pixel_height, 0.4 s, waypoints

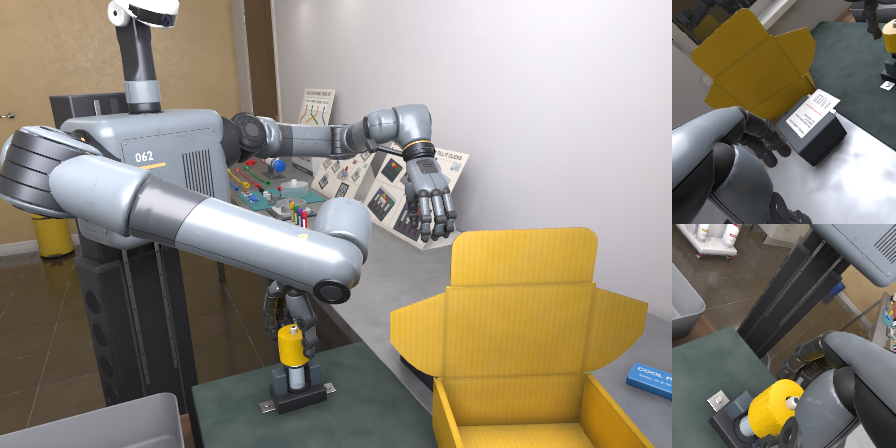R -79 386 639, 0 100 1, -65 0 76, 59, tips 17 9 123, 27 84 125, 6 85 125, -16 84 121. L 159 295 885, 0 100 0, -23 -1 97, 60, tips 16 -8 124, 27 -85 125, 6 -85 124, -16 -85 121. Base. Camera 496, -1 30 95, 100 4 0

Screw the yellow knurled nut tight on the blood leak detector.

R292338111499398500499t500500500i500500500m500500500r500500500 L421227201500501500499t500500500i500500500m500500500r500501500 B500500500
